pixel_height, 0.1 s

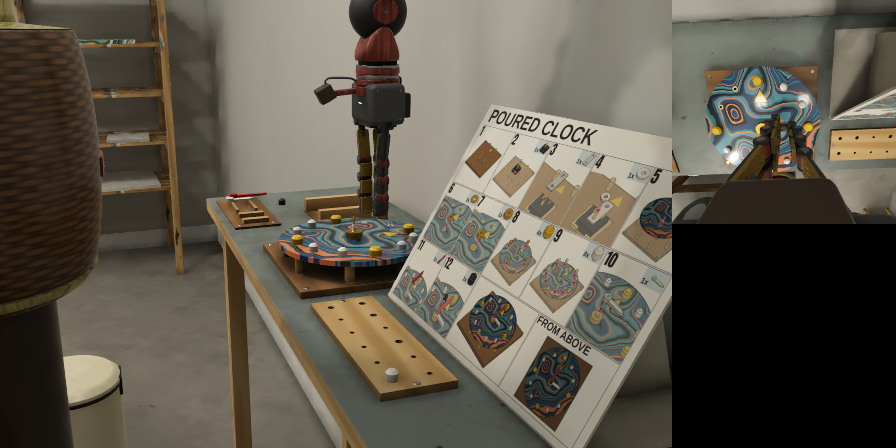R 60 257 1040, 0 100 0, 31 0 -95, 11. Base. Camera 369, 0 27 96, 100 1 0

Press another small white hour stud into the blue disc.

R371193112501500500489 B500500500
